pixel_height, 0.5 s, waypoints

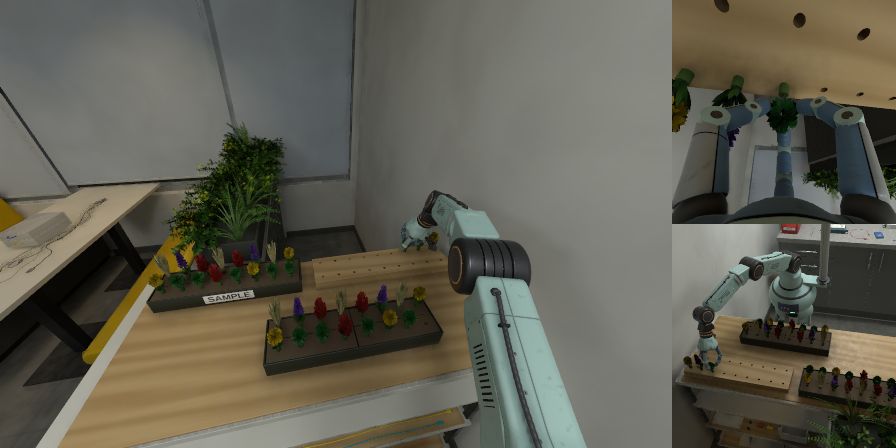R 291 558 733, -15 90 41, -97 -22 11, 35, tips 0 -26 146, 22 12 145, -22 13 146. Base. Camera 660, 0 54 84, 100 0 0

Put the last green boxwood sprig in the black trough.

R409230160500500500485t500504498i494497498m506497498 B500500500
